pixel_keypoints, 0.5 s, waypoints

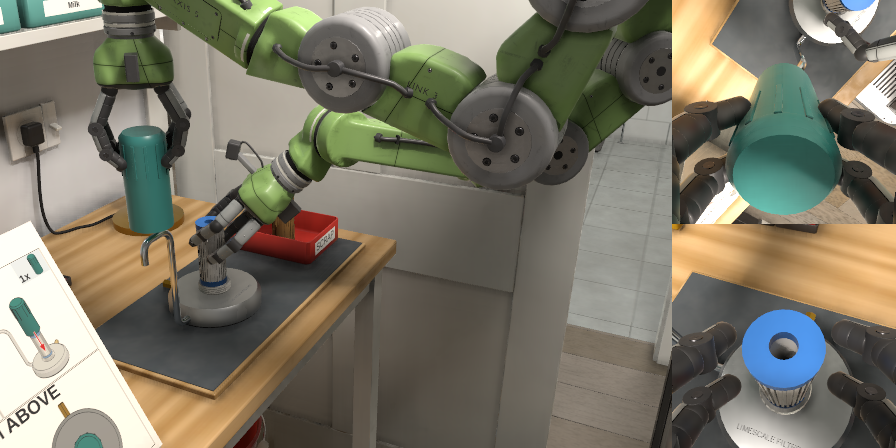R -186 20 1079, -75 57 34, 9 -41 91, 56, tips 19 -36 146, 18 36 146, -18 36 146, -18 -37 146. L -243 -88 908, 0 91 41, 98 -8 19, 38, tips 18 27 146, 18 -27 146, -18 -28 146, -18 28 146. Base. Camera 592, 1 -91 -41

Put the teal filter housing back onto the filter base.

R459411487394500487408467491t499500501i500500501m500500500r500499500 L308248518335387515300390518t499470488i504543478m504544477r504457478 B500500500
